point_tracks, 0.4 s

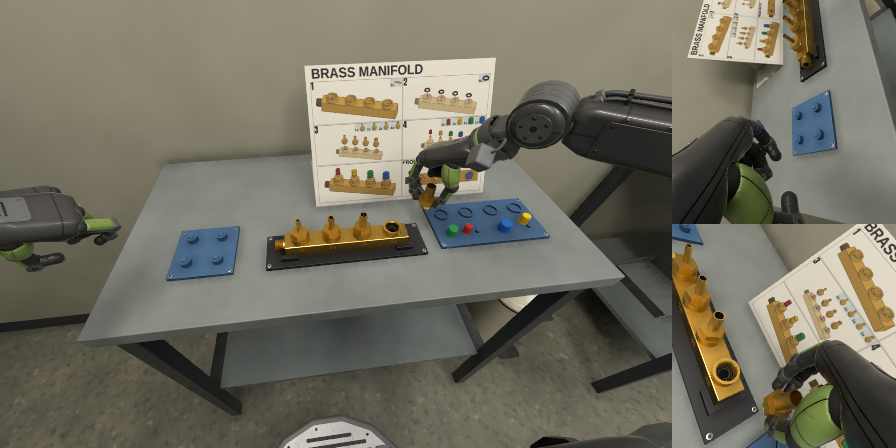R 177 -53 538, 0 68 73, -68 -54 50, 25, tips 15 26 124, 24 66 125, 6 65 126, -10 42 56, -22 42 51. L -368 39 405, -23 41 88, -80 44 -41, 22, tips 17 -21 106, 17 -73 107, 6 -43 74, -10 -40 66, -21 -39 60. Base. Head -7 47. Camera 1346, 0 -68 -74
0: (444.4, 140.0, 0.450)
1: (436.4, 201.4, 0.527)
2: (416.9, 190.1, 0.549)
3: (0.015, 0.026, 0.124)
4: (0.024, 0.066, 0.125)
5: (0.006, 0.065, 0.126)
6: (-0.010, 0.042, 0.056)
7: (-0.022, 0.042, 0.051)
10: (19.1, 213.6, 0.299)
11: (65.5, 256.9, 0.396)
12: (99.0, 243.1, 0.413)
13: (0.017, -0.021, 0.106)
14: (0.017, -0.073, 0.107)
15: (0.006, -0.043, 0.074)
16: (-0.010, -0.040, 0.066)
17: (-0.021, -0.039, 0.060)
base: (0.000, 0.000, 0.000)
head: (-0.122, 0.826)

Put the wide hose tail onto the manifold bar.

0: (423.6, 146.4, 0.440)
1: (416.2, 204.8, 0.522)
2: (401.0, 199.4, 0.533)
3: (0.016, 0.043, 0.119)
4: (0.023, 0.058, 0.123)
5: (0.006, 0.056, 0.122)
10: (18.5, 213.5, 0.299)
11: (65.2, 256.9, 0.396)
12: (98.8, 243.1, 0.413)
head: (-0.123, 0.825)
